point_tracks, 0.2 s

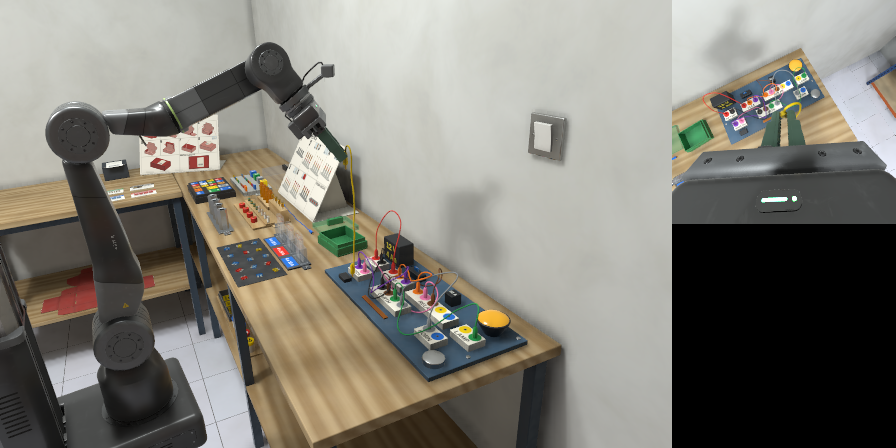R 9 -145 1010, 63 71 31, 2 38 -92, 9. Base. Camera 1483, -6 -92 -38
0: (301.3, 107.2, 0.973)
1: (339.0, 151.1, 1.024)
2: (339.4, 154.7, 0.997)
base: (0.000, 0.000, 0.000)

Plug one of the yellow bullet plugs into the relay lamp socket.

0: (310.8, 136.6, 0.967)
1: (347.5, 180.7, 1.013)
2: (348.0, 183.6, 0.995)
